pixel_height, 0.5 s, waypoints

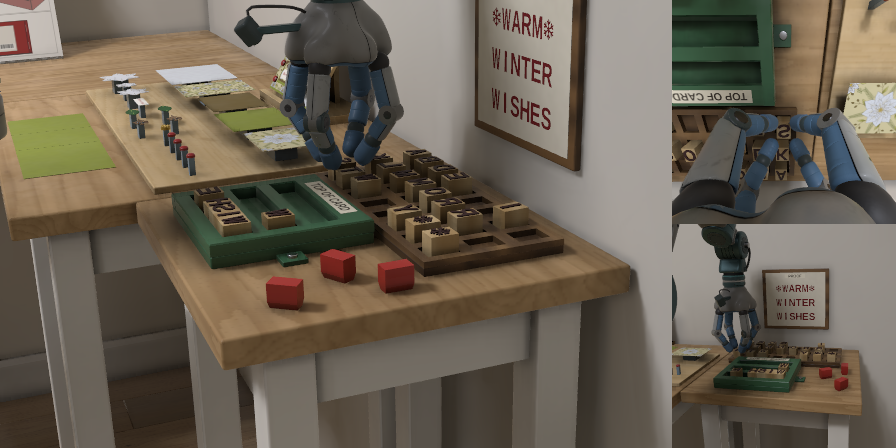R -5 291 1094, 0 100 0, 43 0 90, 29, tips 0 -24 158, 24 0 157, 0 24 157, -24 0 157. Base. Camera 337, -1 33 94, 100 4 0

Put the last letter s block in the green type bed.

R341155036500500500501t500500500i500500500m500500500r500500500 B500500500
